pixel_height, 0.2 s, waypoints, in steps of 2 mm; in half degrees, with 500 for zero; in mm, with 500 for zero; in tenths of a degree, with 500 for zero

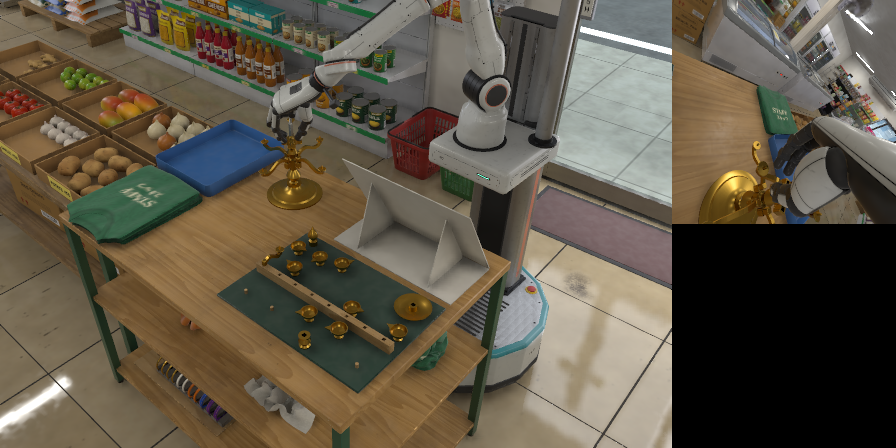R -146 971 1712, -6 97 24, -100 -5 -4, 21, tips 21 45 176, 34 88 178, 9 88 178, -14 58 91, -31 56 83. Base. Camera 2041, -1 61 79, 100 1 0

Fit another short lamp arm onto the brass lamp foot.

R290128548500500500501t500498500i500502500m500502500r500499502l500500501 B500500500
